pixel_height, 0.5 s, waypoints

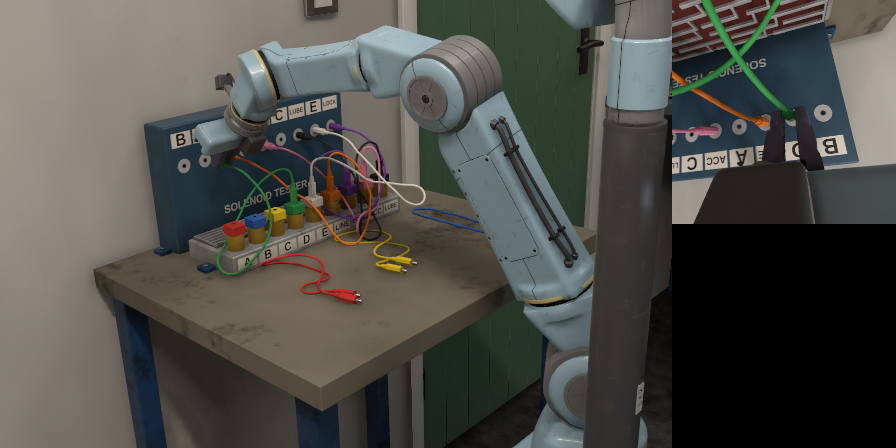R -199 345 1273, -45 76 46, -71 0 -70, 11. Camera 504, -2 34 94, 100 5 0

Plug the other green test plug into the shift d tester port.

R217156159500500500489
